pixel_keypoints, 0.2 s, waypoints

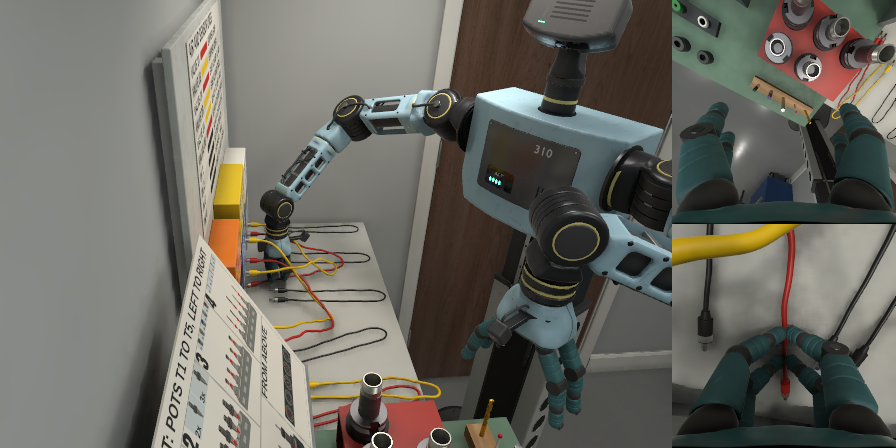R -164 143 1401, -5 87 50, 40 47 -78, 0, tips 18 -5 132, 19 9 133, -19 8 133, -19 -8 133. L 232 193 638, -5 87 50, -60 -42 68, 112, tips 19 66 131, 19 -66 131, -19 -66 131, -19 66 131. Base. Camera 1646, 5 -87 -49

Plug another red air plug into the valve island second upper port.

R441520500439571502442579498t500516492i500475486m500476486r500525486 L704613500 B500500500
